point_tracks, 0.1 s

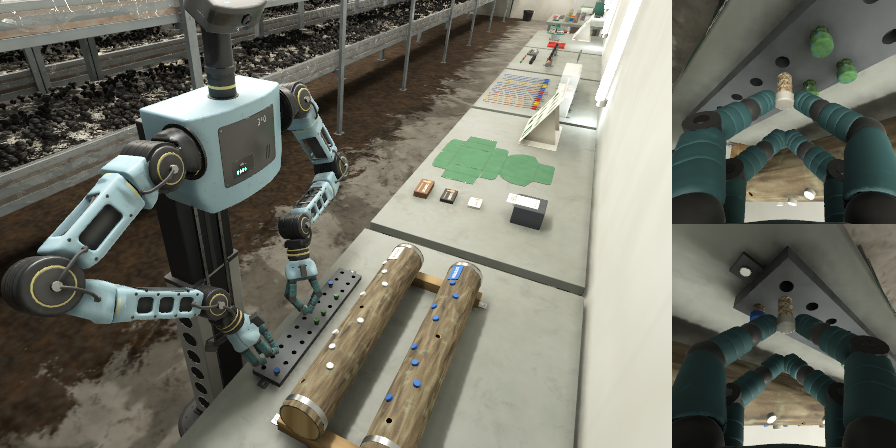R -163 307 1030, 46 65 60, -29 -53 80, 10, tips 19 -12 130, 19 15 130, -19 6 130, -19 -6 130. L -81 224 1159, 13 99 8, 96 -14 26, 10, tips 18 14 130, 19 -13 131, -19 -4 131, -19 7 131. Base. Camera 898, 3 -83 -55
0: (236.9, 325.7, 0.958)
1: (267.9, 356.1, 1.018)
2: (265.8, 346.4, 1.042)
3: (0.019, -0.012, 0.130)
4: (0.019, 0.015, 0.130)
5: (-0.019, 0.006, 0.130)
6: (-0.019, -0.006, 0.130)
10: (298.8, 262.6, 1.149)
11: (310.2, 305.2, 1.163)
12: (299.3, 307.4, 1.155)
13: (0.018, 0.014, 0.130)
14: (0.019, -0.013, 0.131)
15: (-0.019, -0.004, 0.131)
16: (-0.019, 0.007, 0.131)
base: (0.000, 0.000, 0.000)

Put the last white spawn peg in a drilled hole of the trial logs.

0: (234.0, 319.3, 0.935)
1: (271.3, 349.0, 0.988)
2: (270.0, 343.1, 1.005)
3: (0.019, -0.003, 0.127)
4: (0.019, 0.002, 0.126)
5: (-0.019, -0.005, 0.124)
6: (-0.019, 0.005, 0.124)
10: (305.2, 252.4, 1.124)
11: (317.2, 296.3, 1.131)
12: (309.8, 298.0, 1.127)
13: (0.018, 0.006, 0.127)
14: (0.019, -0.001, 0.126)
15: (-0.019, 0.009, 0.123)
16: (-0.019, -0.007, 0.124)
